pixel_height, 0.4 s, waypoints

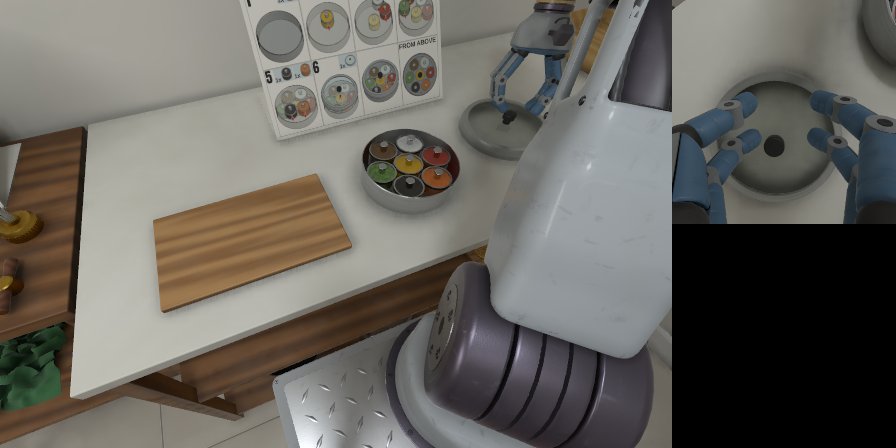R 355 377 547, -5 94 -33, -99 0 15, 42, tips 18 -29 147, 18 29 147, -18 29 147, -18 -29 147. Camera 472, 0 82 57, 100 0 0

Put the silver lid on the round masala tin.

R512115052503499499501t500500500i500499500m500499500r500500500
